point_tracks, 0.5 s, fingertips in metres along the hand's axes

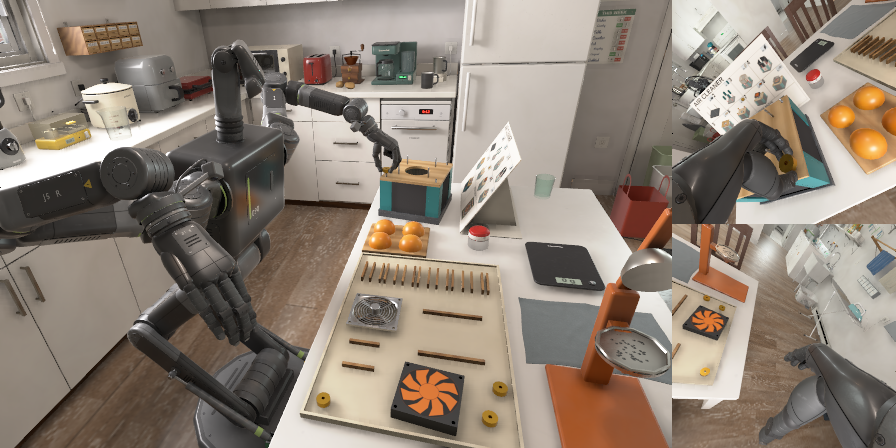R -164 125 599, 5 88 47, 78 26 -57, 96, tips 15 -12 123, 21 106 124, 4 106 125, -13 107 122, -28 104 102. L 175 -193 1438, 6 88 47, -97 -7 24, 20, tips 16 -28 124, 24 -63 125, 7 -63 125, -10 -43 55, -22 -42 51. Base. Camera 1452, -6 -88 -47
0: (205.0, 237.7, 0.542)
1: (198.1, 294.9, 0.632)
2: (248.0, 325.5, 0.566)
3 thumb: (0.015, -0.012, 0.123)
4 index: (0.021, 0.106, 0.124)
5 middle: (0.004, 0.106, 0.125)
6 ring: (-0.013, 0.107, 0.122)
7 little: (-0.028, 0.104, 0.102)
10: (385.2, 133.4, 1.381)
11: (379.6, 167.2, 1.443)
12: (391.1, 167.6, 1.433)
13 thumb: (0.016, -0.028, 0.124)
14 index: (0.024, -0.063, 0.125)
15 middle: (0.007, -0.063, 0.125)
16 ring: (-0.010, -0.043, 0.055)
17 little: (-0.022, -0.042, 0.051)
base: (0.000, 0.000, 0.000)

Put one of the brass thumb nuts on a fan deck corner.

0: (205.2, 237.7, 0.542)
1: (198.3, 294.8, 0.632)
2: (248.2, 325.5, 0.566)
10: (385.6, 137.0, 1.388)
11: (381.9, 170.5, 1.447)
12: (389.1, 170.8, 1.441)
13 thumb: (0.017, -0.042, 0.120)
14 index: (0.023, -0.056, 0.123)
15 middle: (0.006, -0.056, 0.122)
16 ring: (-0.010, -0.044, 0.055)
17 little: (-0.021, -0.041, 0.051)
